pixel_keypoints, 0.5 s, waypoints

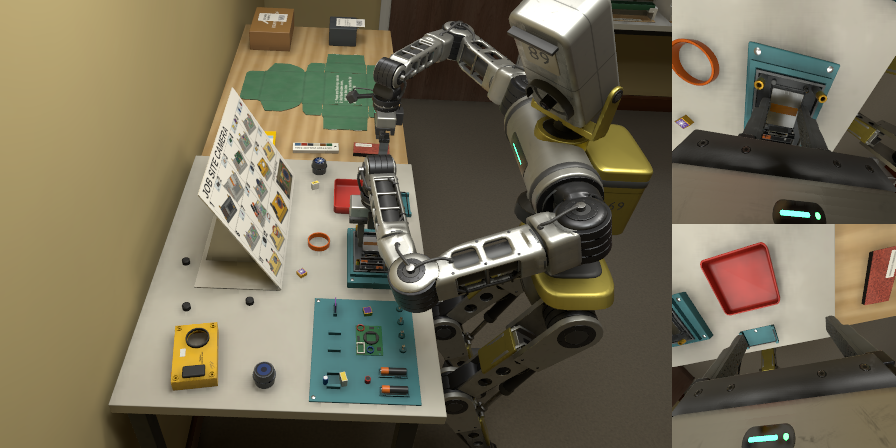R 116 -197 1453, -4 74 67, 2 -67 74, 110. L 83 40 1317, -4 74 67, 100 4 1, 39. Base. Camera 942, 4 -74 -67

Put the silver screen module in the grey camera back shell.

R548324500 L538467502549526501520524501 B500500500
